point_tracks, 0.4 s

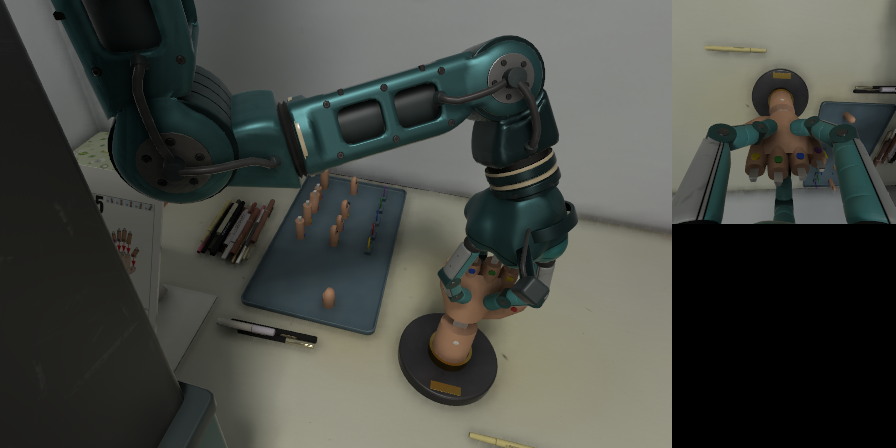R 166 78 490, -9 71 70, -75 -51 42, 28, tips 0 -18 150, 15 9 149, -27 16 152. Base. Camera 553, 3 -74 -67
0: (516.9, 215.9, 0.406)
1: (495.2, 301.8, 0.480)
2: (458.8, 278.1, 0.500)
3: (0.000, -0.018, 0.150)
4: (0.015, 0.009, 0.149)
5: (-0.027, 0.016, 0.152)
base: (0.000, 0.000, 0.000)

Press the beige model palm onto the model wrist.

0: (513.7, 223.2, 0.412)
1: (487.2, 303.1, 0.489)
2: (462.6, 286.9, 0.503)
3: (-0.002, -0.007, 0.145)
4: (-0.010, 0.008, 0.136)
5: (0.016, -0.003, 0.122)
